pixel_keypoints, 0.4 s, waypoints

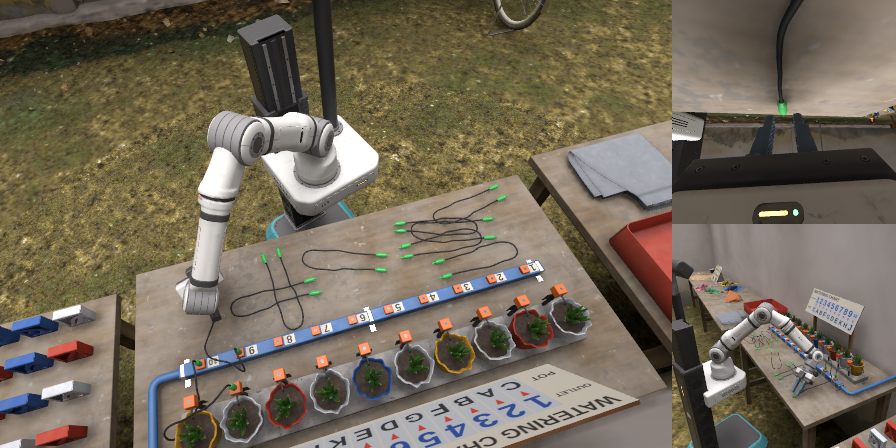R -390 137 1033, -36 -16 92, -83 50 -24, 24. Base. Camera 969, -5 -52 -85

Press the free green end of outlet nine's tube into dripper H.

R366593516 B500500500
